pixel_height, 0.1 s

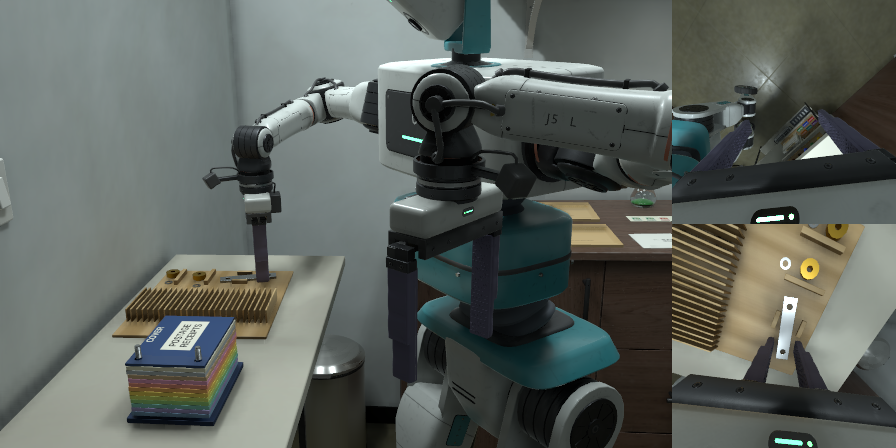R -162 486 1293, 0 100 0, -14 0 99, 36. L 105 341 670, 0 100 0, -71 0 -70, 122. Base. Camera 505, -1 29 96, 100 3 0

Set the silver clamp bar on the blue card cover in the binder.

R261271019500500500481 B500500500
